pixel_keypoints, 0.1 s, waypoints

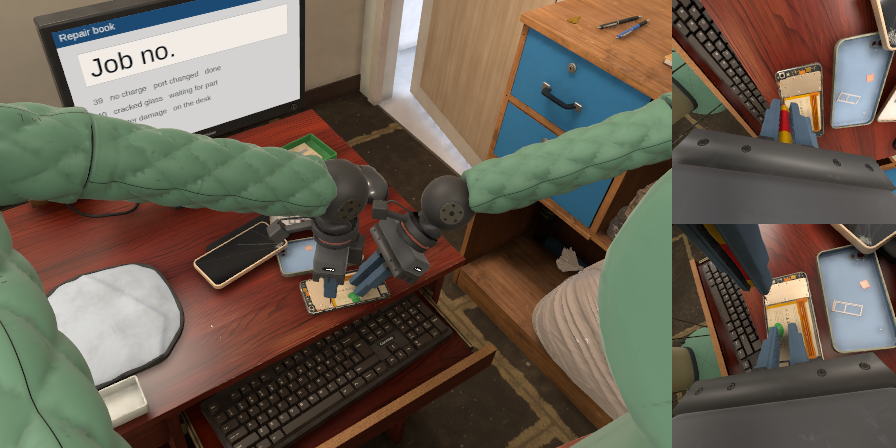R 41 103 1029, -67 66 35, -33 -68 65, 13. L -8 100 975, -4 70 71, 13 -70 70, 13. Base. Camera 824, 4 -70 -71

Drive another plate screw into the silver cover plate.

R571524503527604501518580505 L497517501496585496494599506 B500500500
